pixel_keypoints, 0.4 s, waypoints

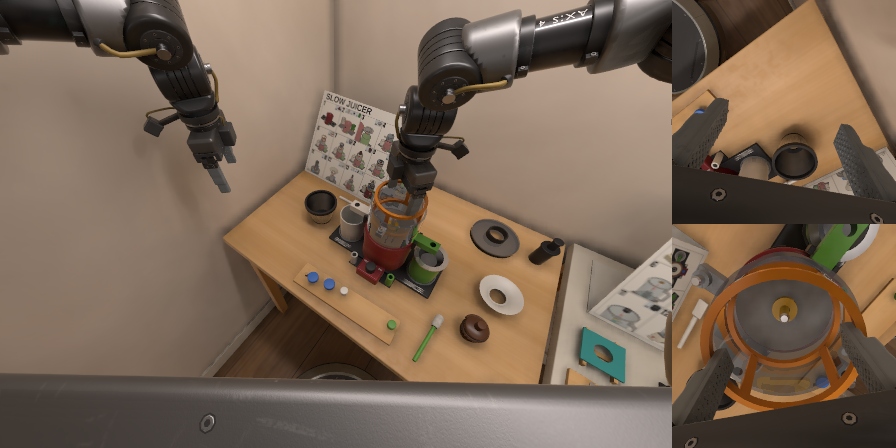R 151 -61 565, 0 60 80, 24 78 -58, 91. L -249 -119 560, 0 59 80, -12 -80 59, 90. Base. Head 1 53. Camera 670, 0 -60 -80

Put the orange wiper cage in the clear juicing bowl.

R573417556552449547570503546 L369349500 B500500500
